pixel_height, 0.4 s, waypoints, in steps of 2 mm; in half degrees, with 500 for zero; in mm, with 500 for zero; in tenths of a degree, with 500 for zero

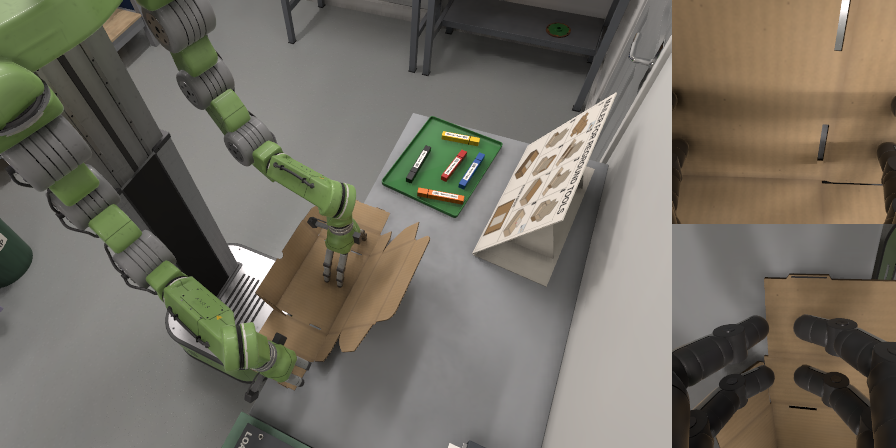R -188 1058 324, 22 97 13, -88 14 46, 14, tips 18 -16 145, 18 14 145, -18 14 144, -18 -15 144. L -67 1085 619, 1 100 0, 44 0 90, 126, tips 18 74 146, 18 -75 146, -18 -74 147, -18 74 147. Base. Camera 1900, -7 83 55, 100 9 0

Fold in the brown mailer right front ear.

R315360414499500500512t500496501i500507502m500507502r500493502 L345258401500501501492t499489503i500510504m500505502r500495501 B500500500
